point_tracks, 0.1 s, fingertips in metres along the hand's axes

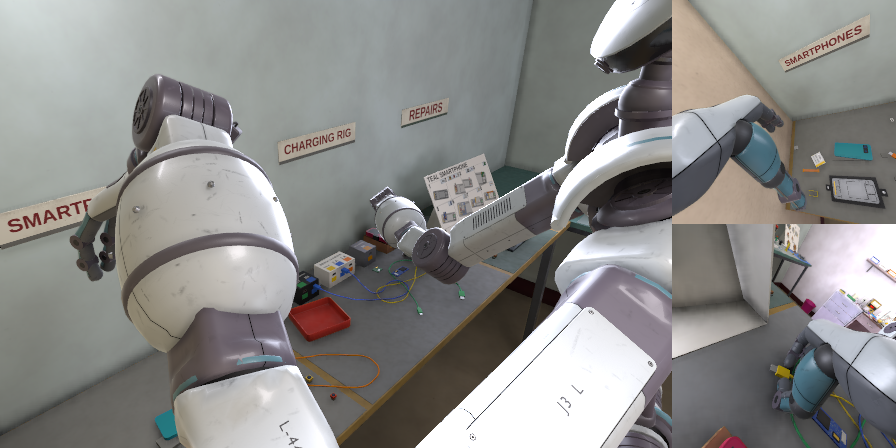R 298 130 1619, 7 91 42, 92 10 -37, 11, tips 24 35 133, 26 79 135, 8 54 93. L -268 66 632, 0 90 44, 95 13 -27, 119, tips 22 14 152, 30 -130 154, 6 -130 154. Base. Camera 825, 0 -90 -44
0: (418.6, 229.1, 1.569)
1: (413.9, 258.7, 1.625)
2: (422.6, 259.9, 1.613)
3 thumb: (0.024, 0.035, 0.133)
4 index: (0.026, 0.079, 0.135)
5 middle: (0.008, 0.054, 0.093)
10: (125.4, 190.4, 0.579)
11: (185.8, 278.5, 0.613)
12: (102.4, 262.6, 0.651)
13 thumb: (0.022, 0.014, 0.152)
14 index: (0.030, -0.130, 0.154)
15 middle: (0.006, -0.130, 0.154)
base: (0.000, 0.000, 0.000)

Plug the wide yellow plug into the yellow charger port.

0: (418.4, 230.8, 1.572)
1: (414.1, 260.3, 1.627)
2: (422.1, 261.4, 1.617)
3 thumb: (0.024, 0.038, 0.132)
4 index: (0.026, 0.078, 0.135)
5 middle: (0.008, 0.054, 0.092)
10: (125.3, 190.2, 0.579)
11: (185.8, 278.3, 0.613)
12: (102.4, 262.5, 0.651)
